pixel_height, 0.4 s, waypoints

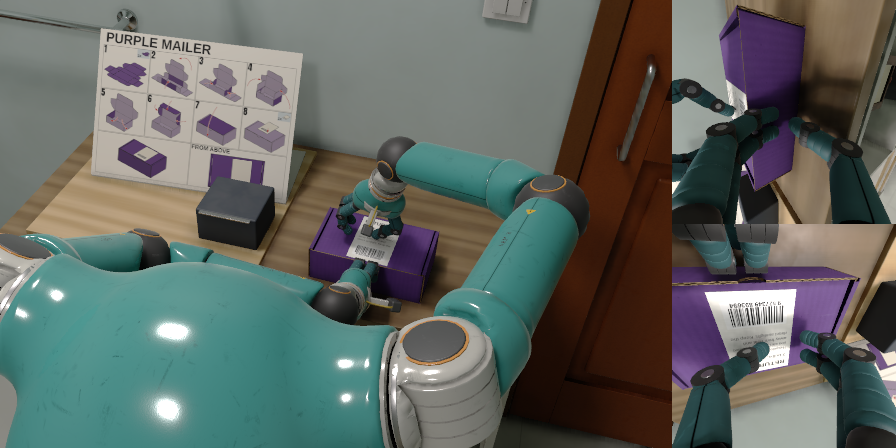R 86 903 1062, -17 92 36, -95 -25 20, 33, tips 0 -25 145, 12 26 147, -12 25 146. L 88 956 970, 25 55 80, -17 84 -52, 10, tips 0 14 145, 12 -13 147, -12 -13 147. Base. Camera 995, 2 64 76, 100 -4 0

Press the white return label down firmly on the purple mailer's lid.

R357237098500500501502t500499501i500500501m500500500 L364282041500500500501t500500500i500500500m500500500 B500500500
